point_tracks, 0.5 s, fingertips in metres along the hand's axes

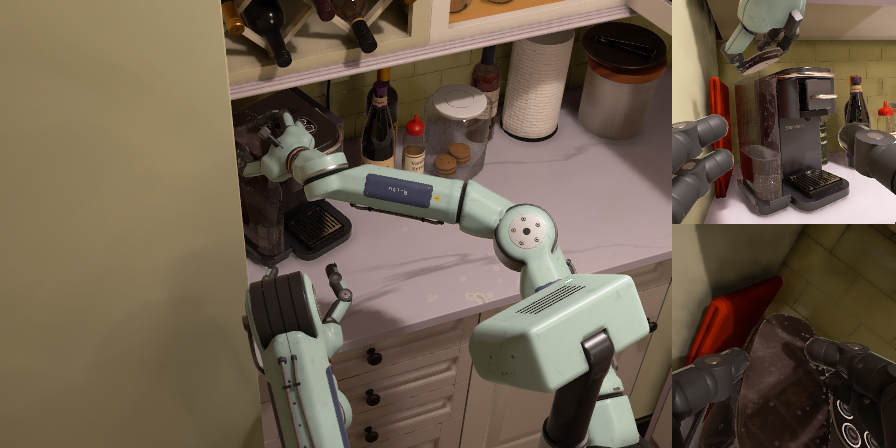R -155 -171 1867, -49 -32 81, 66 -74 11, 53, tips 0 -39 176, 15 26 176, -15 45 179. L -63 99 1783, -14 -83 53, 99 -10 10, 88, tips 0 56 176, 15 -54 178, -15 -54 178. Camera 1493, 0 -72 -69
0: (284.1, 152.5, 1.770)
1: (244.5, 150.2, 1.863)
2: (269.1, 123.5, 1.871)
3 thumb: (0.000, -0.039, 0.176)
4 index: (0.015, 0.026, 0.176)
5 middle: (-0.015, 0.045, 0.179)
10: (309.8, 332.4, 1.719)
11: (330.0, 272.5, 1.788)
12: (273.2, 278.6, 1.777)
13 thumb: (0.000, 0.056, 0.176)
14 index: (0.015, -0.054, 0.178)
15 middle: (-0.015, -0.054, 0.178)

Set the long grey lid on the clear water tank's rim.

0: (276.9, 148.8, 1.784)
1: (240.6, 143.2, 1.877)
2: (259.9, 122.2, 1.883)
3 thumb: (0.000, -0.026, 0.173)
4 index: (0.015, 0.026, 0.175)
5 middle: (-0.015, 0.023, 0.175)
10: (309.8, 332.4, 1.719)
11: (330.2, 272.4, 1.788)
12: (273.2, 278.6, 1.777)
13 thumb: (0.000, 0.057, 0.176)
14 index: (0.015, -0.055, 0.178)
15 middle: (-0.015, -0.055, 0.178)
